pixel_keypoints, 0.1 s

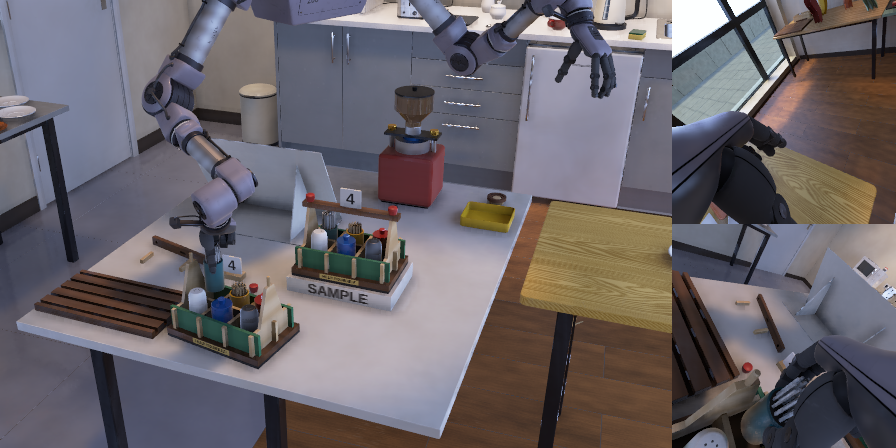R -276 86 1673, 0 90 44, -15 -44 89, 37, tips 15 21 124, 23 73 125, 5 74 125, -12 43 56, -28 40 51. L 568 -326 1751, -17 90 40, -55 -43 72, 96, tips 15 12 123, 26 -105 124, 5 -106 125, -16 -106 122, -40 -102 103. Base. Camera 966, -1 -90 -44

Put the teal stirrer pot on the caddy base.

R373487500377566505377552497t502516496i499491499m500492498r500500500l500500500 L755215500 B500500500
